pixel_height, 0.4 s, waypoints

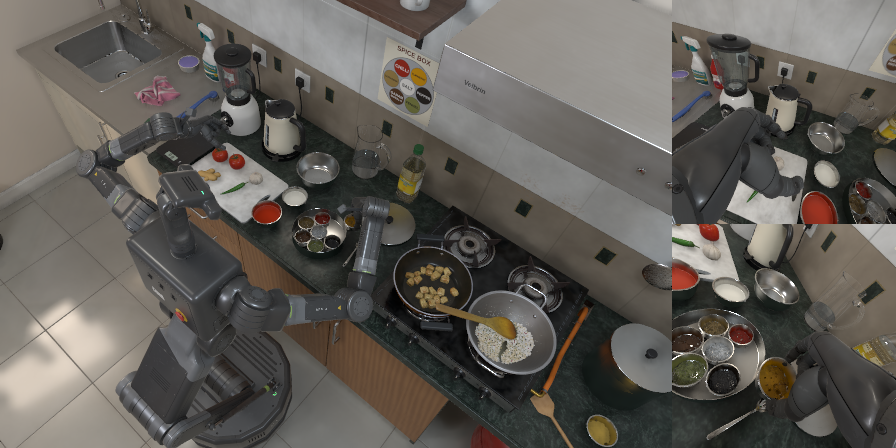R 136 1351 1023, -11 99 -2, -12 1 99, 36, tips 15 11 125, 15 78 125, 6 45 63, -10 43 56, -22 42 51. L -319 1153 1203, 71 71 -7, -9 0 -100, 41, tips 15 -8 124, 15 -85 126, 6 -44 74, -10 -40 66, -22 -39 60. Base. Camera 1499, 4 80 60, 100 -5 0

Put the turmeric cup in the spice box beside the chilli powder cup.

R336218087501473499485t501512499i501488498m500500500r500499501l501500500 L224138345t500501500i500501500m500500500r500500500l500500500 B500500500
